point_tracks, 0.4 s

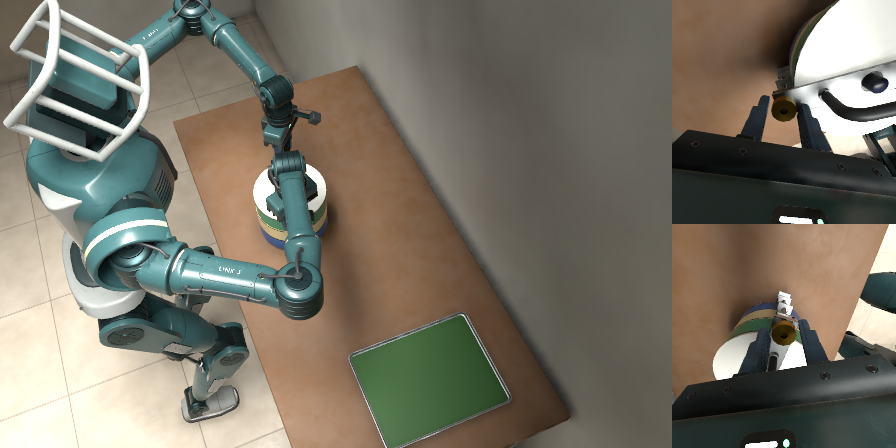R -97 -9 1497, 0 53 85, -76 55 -34, 37. L -132 -185 1612, 1 54 84, -34 79 -51, 37. Base. Camera 1435, -1 -53 -85
0: (290.4, 189.9, 1.395)
1: (303.2, 212.7, 1.506)
2: (284.1, 226.0, 1.487)
10: (279.2, 117.7, 1.511)
11: (278.7, 158.2, 1.597)
12: (287.3, 141.7, 1.626)
base: (0.000, 0.000, 0.000)

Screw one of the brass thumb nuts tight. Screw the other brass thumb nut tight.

0: (290.5, 189.7, 1.396)
1: (300.7, 210.7, 1.510)
2: (286.7, 227.8, 1.484)
10: (278.9, 117.5, 1.510)
11: (286.2, 158.1, 1.597)
12: (279.9, 141.6, 1.626)
